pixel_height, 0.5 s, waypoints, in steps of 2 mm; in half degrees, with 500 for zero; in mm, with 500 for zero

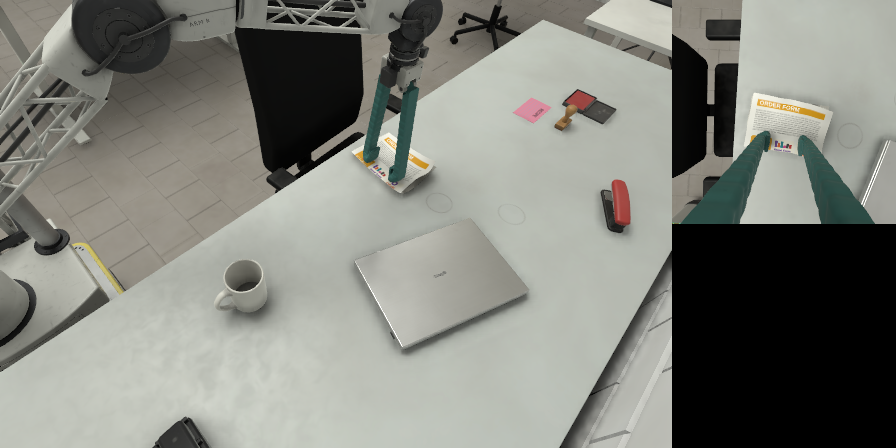R 160 753 794, 0 100 0, 65 0 -76, 73. Camera 1535, 3 79 61, 100 -4 0

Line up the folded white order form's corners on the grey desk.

R383161392500500500475
